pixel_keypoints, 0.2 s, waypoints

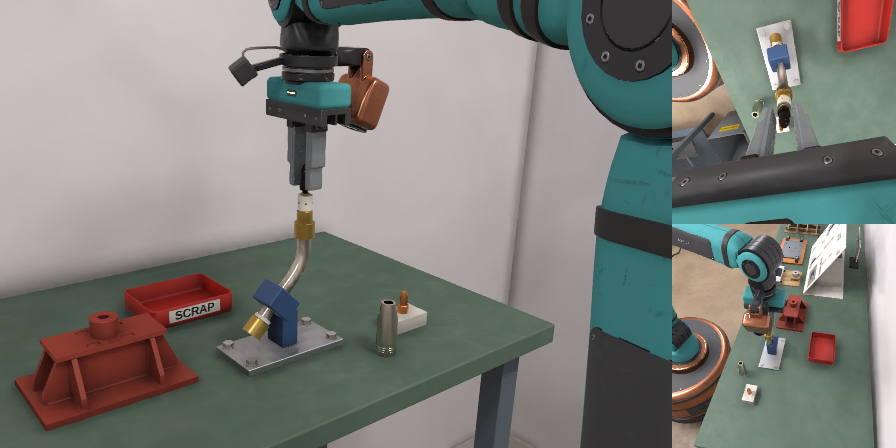R -38 -58 866, -4 96 29, -65 -24 72, 22. Camera 1222, 3 -96 -29

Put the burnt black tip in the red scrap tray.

R471284500474430509464426491
